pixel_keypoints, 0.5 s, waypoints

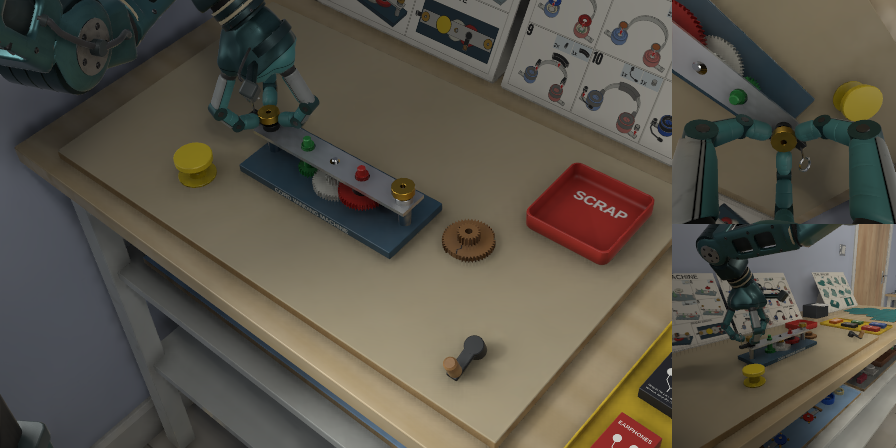R -83 -131 1264, 9 69 72, -86 -31 41, 29, tips 0 -24 136, 20 11 136, -19 11 136. Base. Camera 894, -9 -68 -72

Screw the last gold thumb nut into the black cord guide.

R419228500443347505425341496t500511495i487493492m512493492 B500500500
